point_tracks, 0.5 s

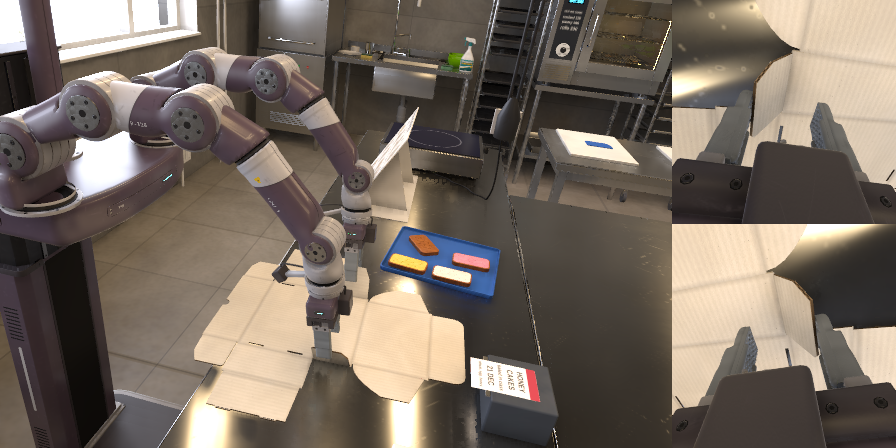R -15 216 946, 3 84 54, -22 53 -82, 57. L 41 107 1168, -4 94 33, -21 32 -92, 56. Base. Camera 691, 9 -89 -46
0: (324.5, 288.3, 0.882)
1: (331.8, 323.4, 0.978)
2: (322.4, 352.7, 0.915)
10: (355.1, 220.5, 1.128)
11: (349.5, 276.0, 1.133)
12: (355.4, 262.8, 1.204)
base: (0.000, 0.000, 0.000)

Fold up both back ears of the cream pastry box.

0: (330.4, 292.3, 0.910)
1: (335.8, 317.2, 1.013)
2: (331.3, 335.1, 0.986)
10: (355.1, 234.2, 1.118)
11: (346.6, 288.7, 1.107)
12: (349.4, 285.3, 1.148)
